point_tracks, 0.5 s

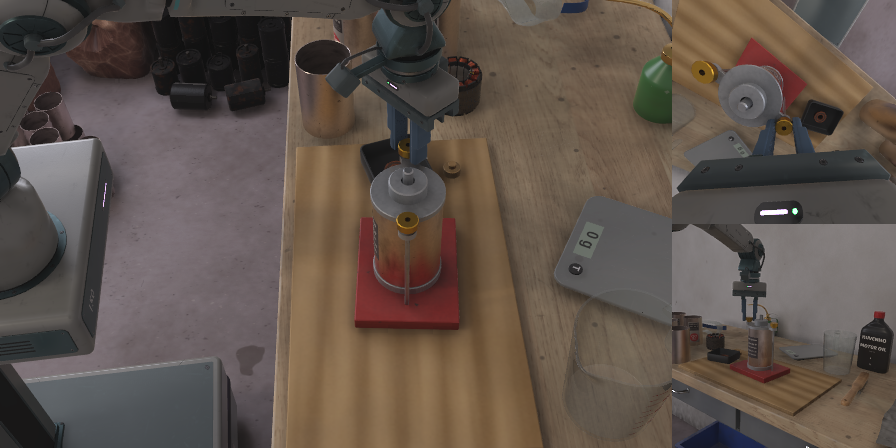R 87 -94 957, 6 64 76, -63 -57 53, 24. Camera 868, -6 -64 -76
0: (408.3, 64.4, 0.866)
1: (420.2, 153.8, 0.945)
2: (395.4, 134.9, 0.969)

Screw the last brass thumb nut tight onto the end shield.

0: (407.6, 63.6, 0.865)
1: (400.0, 153.5, 0.947)
2: (413.9, 134.1, 0.967)
